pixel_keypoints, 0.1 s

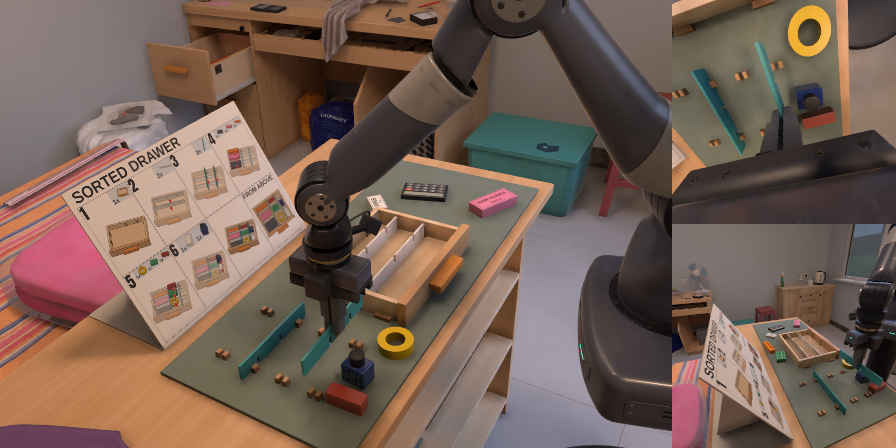R -2 149 973, 7 85 53, 86 22 -46, 3. Base. Camera 741, -7 -84 -53

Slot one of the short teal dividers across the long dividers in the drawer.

R500520527500616522511618527 B500500500
